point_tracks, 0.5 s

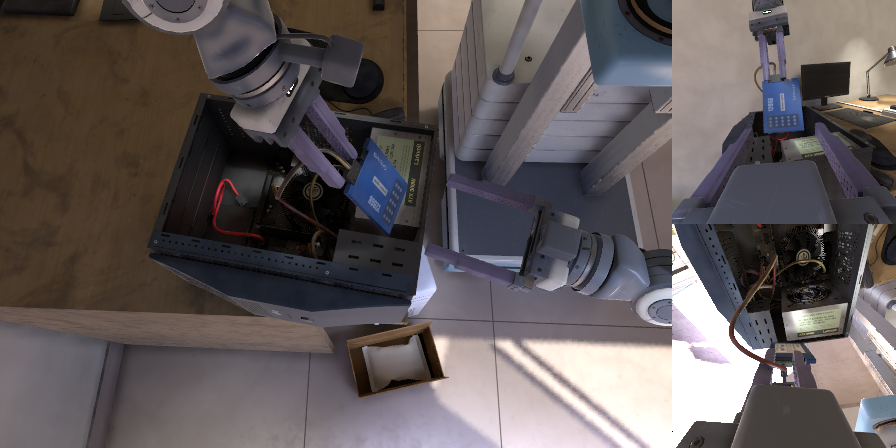R 3 -63 480, 43 41 80, 42 -88 23, 22. L 130 -9 532, -94 -32 14, 35 -89 30, 80. Camera 728, -5 -34 -94
0: (277.3, 89.3, 0.384)
1: (329.8, 180.4, 0.475)
2: (346.4, 146.5, 0.485)
10: (549.4, 249.2, 0.516)
11: (457.8, 178.3, 0.547)
12: (433.9, 254.3, 0.518)

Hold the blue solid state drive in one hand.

0: (271.3, 88.0, 0.399)
1: (343.3, 169.0, 0.480)
2: (351.0, 152.8, 0.484)
10: (539.3, 250.3, 0.541)
11: (456.9, 176.4, 0.554)
12: (433.3, 251.2, 0.525)
